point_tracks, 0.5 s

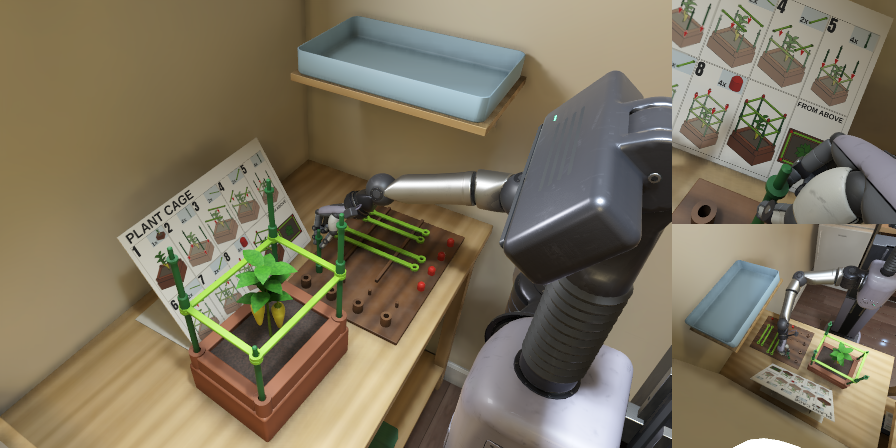R -39 41 1174, -34 89 31, -74 -45 51, 1, tips 12 28 104, 13 46 106, 5 37 59, -8 31 53. Base. Camera 1657, 1 -76 -65
0: (335.4, 193.4, 1.138)
1: (321.2, 242.7, 1.169)
2: (314.7, 238.4, 1.180)
3: (0.012, 0.028, 0.104)
4: (0.013, 0.046, 0.106)
5: (0.005, 0.037, 0.059)
6: (-0.008, 0.031, 0.053)
base: (0.000, 0.000, 0.000)

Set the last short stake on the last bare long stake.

0: (336.4, 179.4, 1.101)
1: (321.6, 230.6, 1.133)
2: (315.2, 226.5, 1.143)
3: (0.014, 0.038, 0.102)
4: (0.015, 0.037, 0.103)
5: (0.005, 0.037, 0.060)
